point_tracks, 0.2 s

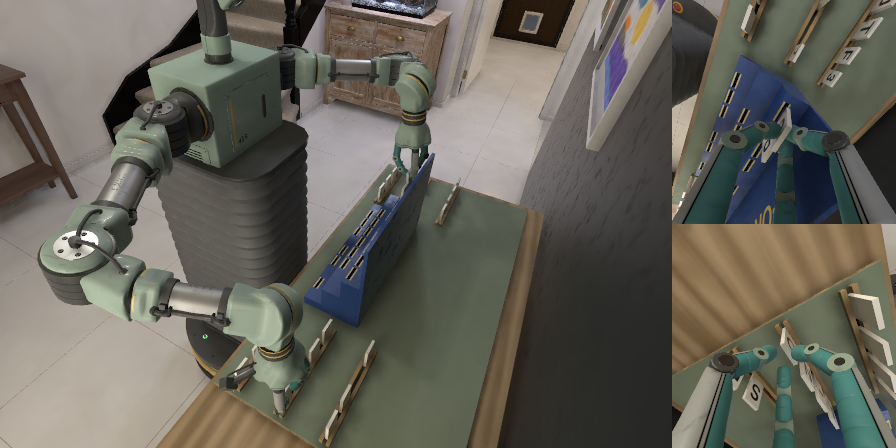R -96 312 718, 0 76 65, -3 -65 76, 20, tips 0 -18 147, 15 9 146, -15 9 147. L 206 -141 1048, 8 78 62, 85 -37 37, 2, tips 0 9 145, 11 -6 146, -6 -1 145. Base. Camera 804, 4 -74 -67
0: (277.6, 354.7, 0.640)
1: (283.1, 399.3, 0.703)
2: (284.7, 378.5, 0.733)
3: (0.000, -0.018, 0.147)
4: (0.015, 0.009, 0.146)
5: (-0.015, 0.009, 0.147)
10: (412.3, 131.1, 0.974)
11: (413.2, 170.4, 1.053)
12: (406.9, 173.0, 1.044)
13: (0.000, 0.009, 0.145)
14: (0.011, -0.006, 0.146)
15: (-0.006, -0.001, 0.145)
base: (0.000, 0.000, 0.000)

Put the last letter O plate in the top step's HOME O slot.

0: (278.2, 353.9, 0.641)
1: (283.6, 398.5, 0.704)
2: (285.2, 377.7, 0.734)
4: (0.015, 0.010, 0.146)
5: (-0.016, 0.009, 0.147)
10: (412.4, 131.0, 0.975)
11: (413.0, 170.5, 1.053)
12: (407.3, 172.8, 1.045)
13: (0.000, 0.000, 0.140)
14: (-0.006, 0.004, 0.135)
15: (0.008, 0.002, 0.137)
